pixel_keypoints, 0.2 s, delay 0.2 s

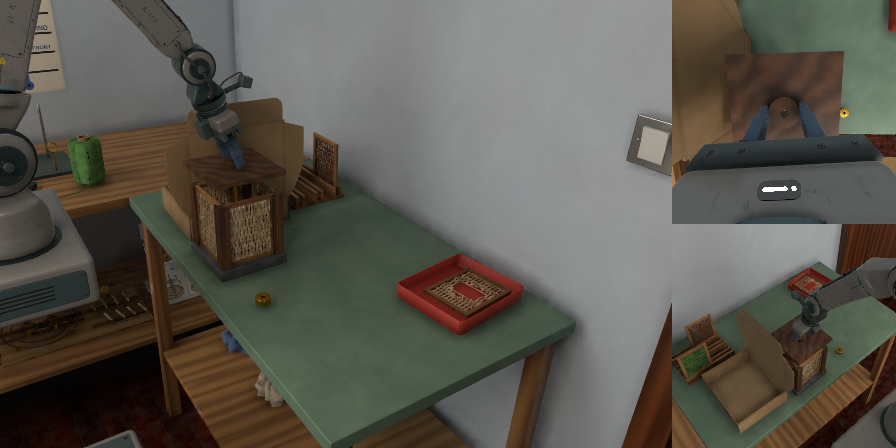R -221 -141 1286, 24 75 62, 62 38 -69, 43. Base. Camera 720, 3 -89 -46

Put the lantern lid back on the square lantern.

R378331502392397500405408505 B500500500
